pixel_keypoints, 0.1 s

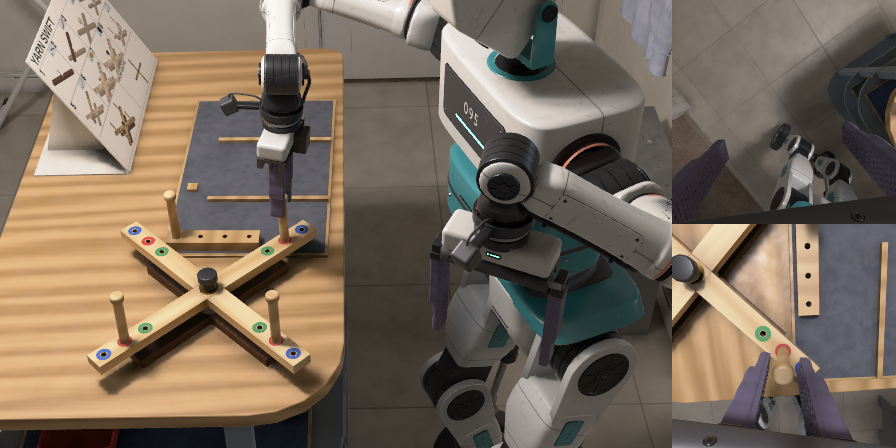R -93 -37 1816, -4 75 66, 22 -64 74, 32. L 193 137 1323, 3 76 65, -89 -28 36, 128. Base. Camera 1287, -3 -76 -65

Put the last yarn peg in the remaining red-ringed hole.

R445378498 L661557500 B500500500
